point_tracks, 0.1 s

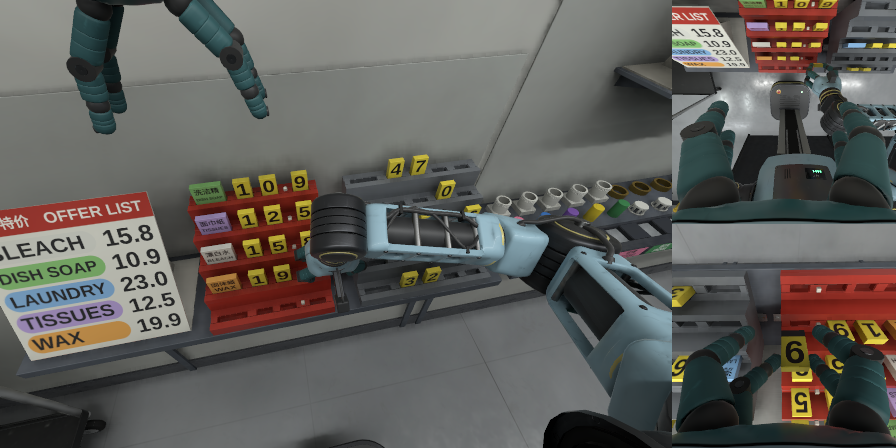R -13 77 556, -7 32 94, -98 15 -13, 59, tips 18 -38 131, 19 37 131, -19 34 131, -19 -9 131. L -140 -113 273, 0 66 75, 98 -15 13, 112, tips 19 66 131, 19 -66 131, -19 -66 131, -19 66 131. Base. Head -11 49. Camera 1421, 0 -66 -75
0: (332.0, 248.5, 0.442)
1: (348.5, 260.4, 0.561)
2: (307.3, 267.5, 0.551)
3: (0.018, -0.038, 0.131)
4: (0.019, 0.037, 0.131)
5: (-0.019, 0.034, 0.131)
6: (-0.019, -0.009, 0.131)
10: (109.7, -87.1, 0.183)
11: (256.1, 94.1, 0.282)
12: (107.0, 107.6, 0.265)
13: (0.019, 0.066, 0.131)
14: (0.019, -0.066, 0.131)
15: (-0.019, -0.066, 0.131)
16: (-0.019, 0.066, 0.131)
base: (0.000, 0.000, 0.000)
head: (-0.201, 0.849)

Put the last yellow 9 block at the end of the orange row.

0: (320.5, 251.5, 0.471)
1: (337.9, 262.0, 0.590)
2: (298.6, 268.8, 0.579)
4: (0.019, 0.038, 0.131)
5: (-0.019, 0.021, 0.129)
6: (-0.019, 0.002, 0.127)
10: (109.9, -86.5, 0.184)
11: (256.0, 94.2, 0.283)
12: (107.2, 107.7, 0.265)
head: (-0.200, 0.847)
